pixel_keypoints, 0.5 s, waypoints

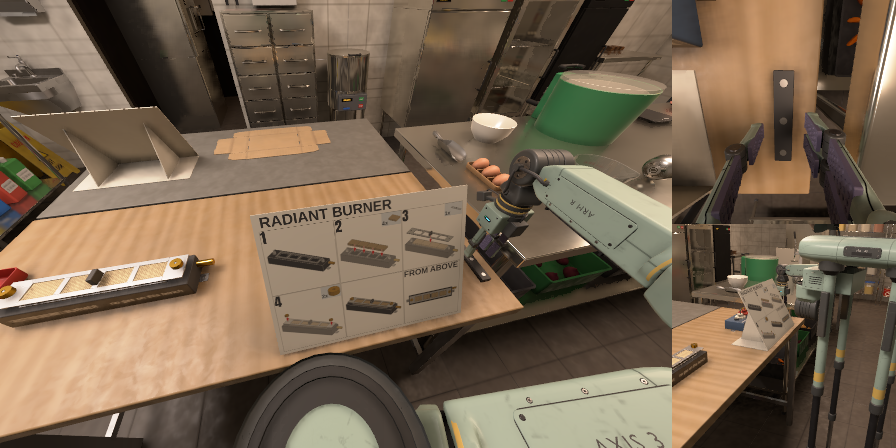R 382 67 596, 0 70 71, 98 -15 15, 46. Base. Camera 529, 0 -70 -71

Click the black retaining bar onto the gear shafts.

R656503550624551544645545543 B500500500
